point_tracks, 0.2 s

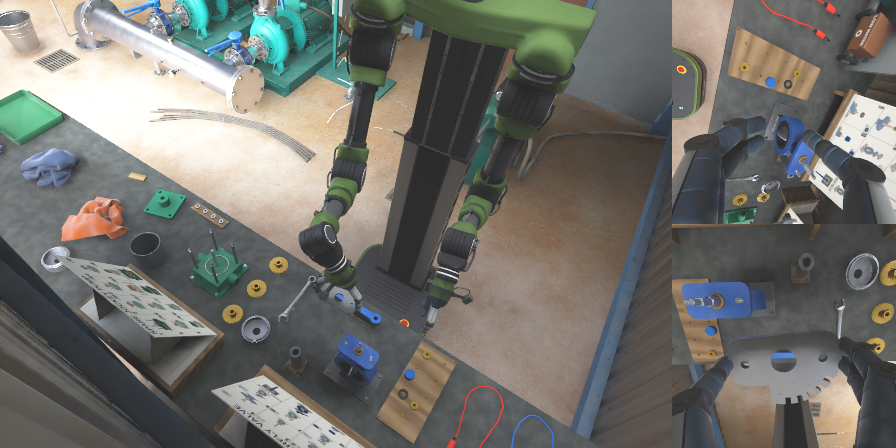R 8 207 1239, -4 63 78, -86 -42 30, 113, tips 0 -64 146, 12 65 147, -12 66 147. L 251 266 1204, -21 80 56, -29 49 -82, 39, tips 0 29 145, 12 -28 146, -12 -28 147. Base. Camera 2207, 3 -62 -79
0: (339.6, 273.4, 1.145)
1: (358.1, 307.1, 1.219)
2: (318.0, 285.2, 1.259)
3: (0.000, -0.064, 0.146)
4: (0.012, 0.065, 0.147)
5: (-0.012, 0.066, 0.147)
10: (440.6, 288.1, 1.137)
11: (424.5, 326.8, 1.180)
12: (427.0, 312.3, 1.228)
13: (0.000, 0.029, 0.145)
14: (0.012, -0.028, 0.146)
15: (-0.012, -0.028, 0.147)
base: (0.000, 0.000, 0.000)

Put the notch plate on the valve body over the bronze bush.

0: (339.3, 273.1, 1.145)
1: (355.6, 305.6, 1.221)
2: (320.0, 286.2, 1.256)
3: (0.000, -0.034, 0.148)
4: (0.012, 0.038, 0.150)
5: (-0.012, 0.043, 0.150)
10: (440.4, 287.8, 1.137)
11: (424.3, 326.6, 1.180)
12: (426.8, 312.1, 1.228)
base: (0.019, 0.042, -0.027)
